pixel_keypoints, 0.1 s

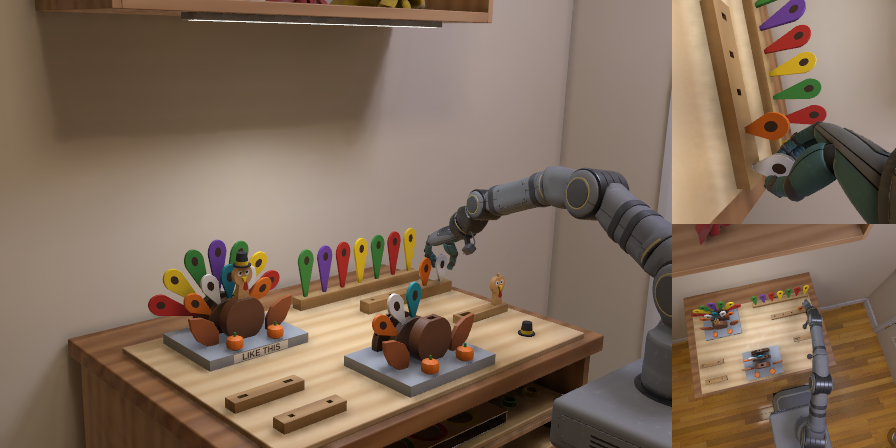R 244 91 1807, 15 77 62, -86 -20 46, 23, tips 13 22 104, 18 57 106, 3 57 106. Base. Camera 1464, 2 -97 -23

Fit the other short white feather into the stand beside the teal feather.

R601498500610560502599556498t500509500i501495500m500495501 B500500500
